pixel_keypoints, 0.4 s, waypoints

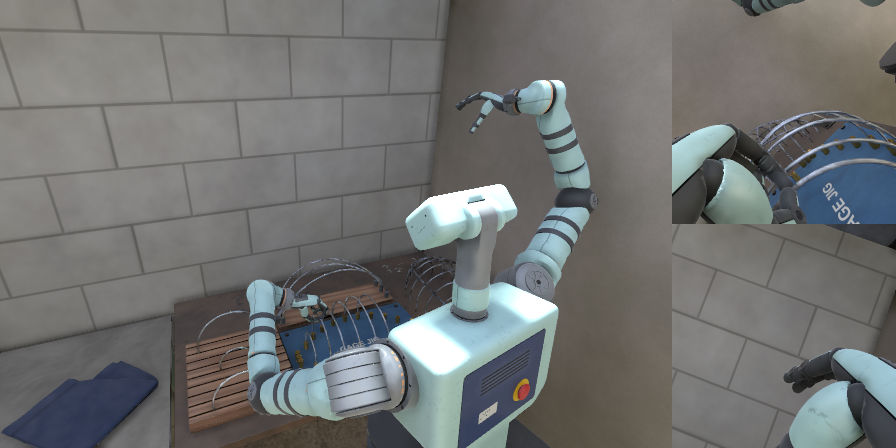R 364 -298 1025, -62 50 60, -17 -83 53, 81, tips 13 -10 103, 18 89 104, 3 90 105. L -45 291 1115, 46 79 40, -84 53 -8, 0, tips 15 -33 90, 16 -43 92, 6 -37 53. Base. Camera 827, 0 -92 -40

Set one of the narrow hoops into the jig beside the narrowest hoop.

R666294500634359500622323500 L466603504481649504489641504t503482487i504517486m500500500 B500500500
